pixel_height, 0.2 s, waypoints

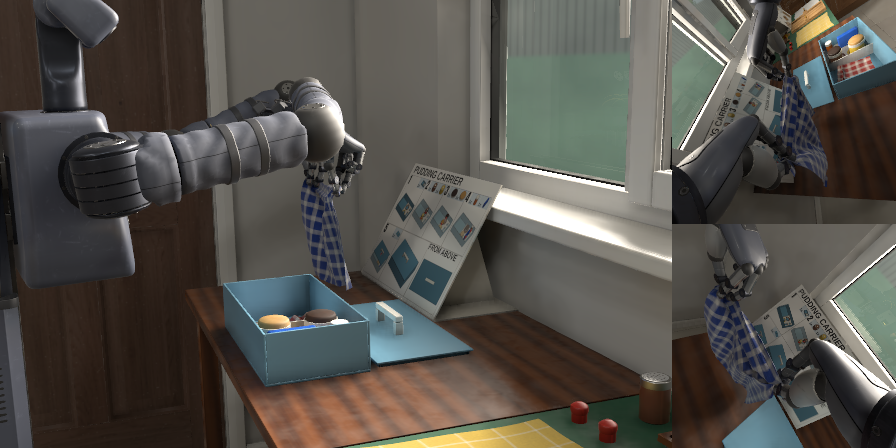R 0 253 1731, 0 100 0, 67 0 74, 0, tips 14 37 125, 23 49 125, 7 48 126, -10 43 56, -22 42 51. L -61 264 1915, 0 100 -1, -65 1 76, 0, tips 10 -38 122, 23 -44 123, 8 -52 128, -10 -43 56, -22 -42 51. Base. Camera 508, -1 19 98, 100 3 0

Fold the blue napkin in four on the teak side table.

R313203223500501500501t504531486i496485493m497485491r500500500l500500500 L288195211501514500500t508483492i495511495m496519489r499501499l500500500 B500500500
